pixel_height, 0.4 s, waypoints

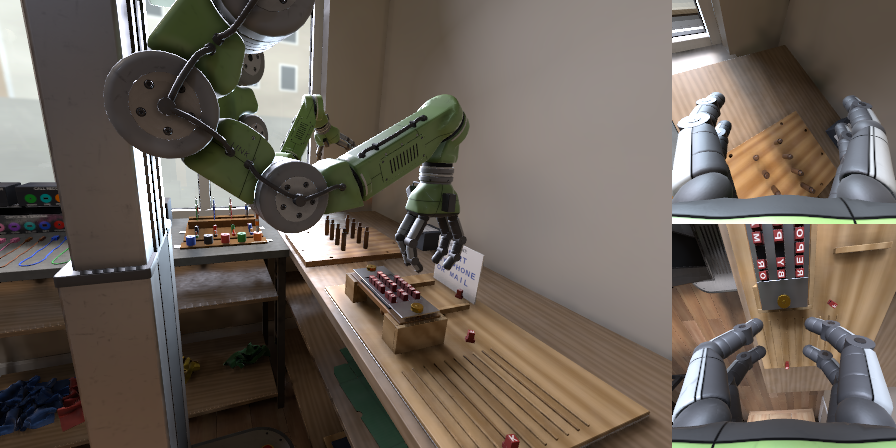R 189 223 559, 2 100 -6, 95 0 30, 46, tips 19 -30 147, 18 31 147, -18 31 147, -18 -31 147. L 7 74 1281, 36 62 70, 93 -26 -25, 126, tips 18 74 147, 18 -74 147, -18 -74 147, -18 74 147. Base. Camera 425, 1 27 96, 100 -5 0

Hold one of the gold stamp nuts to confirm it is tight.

done
